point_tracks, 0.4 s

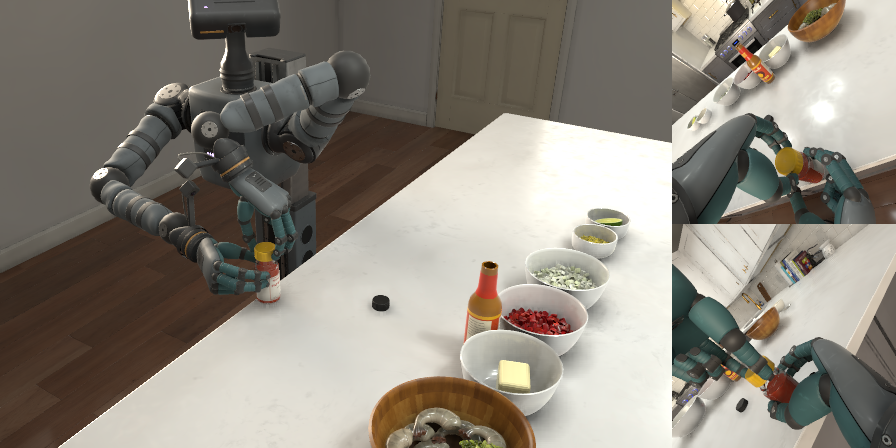R -126 84 1180, 98 20 -2, -11 46 -88, 37, tips 15 20 124, 24 72 125, 6 71 125, -10 43 56, -22 42 51. L -123 42 1161, 0 88 47, -91 -20 37, 32, tips 14 -24 124, 24 -71 125, 6 -70 125, -10 -43 55, -22 -42 51. Camera 684, 0 -88 -47
0: (197.3, 256.5, 1.182)
1: (266.7, 262.3, 1.205)
2: (260.2, 279.0, 1.155)
3: (0.015, 0.020, 0.124)
4: (0.024, 0.072, 0.125)
5: (0.006, 0.071, 0.125)
6: (-0.010, 0.043, 0.056)
7: (-0.022, 0.042, 0.051)
10: (261.1, 184.4, 1.104)
11: (251.6, 244.2, 1.170)
12: (277.5, 250.5, 1.151)
13: (0.014, -0.024, 0.124)
14: (0.024, -0.071, 0.125)
15: (0.006, -0.070, 0.125)
16: (-0.010, -0.043, 0.055)
17: (-0.022, -0.042, 0.051)

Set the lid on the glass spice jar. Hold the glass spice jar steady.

0: (197.1, 256.6, 1.182)
1: (265.8, 264.4, 1.199)
2: (260.9, 276.8, 1.162)
3: (0.016, 0.037, 0.121)
4: (0.023, 0.062, 0.124)
5: (0.006, 0.063, 0.123)
10: (260.9, 186.5, 1.106)
11: (257.1, 245.7, 1.173)
12: (271.8, 252.6, 1.152)
13: (0.015, -0.040, 0.120)
14: (0.022, -0.061, 0.123)
15: (0.006, -0.063, 0.123)
16: (-0.010, -0.043, 0.056)
17: (-0.022, -0.042, 0.050)
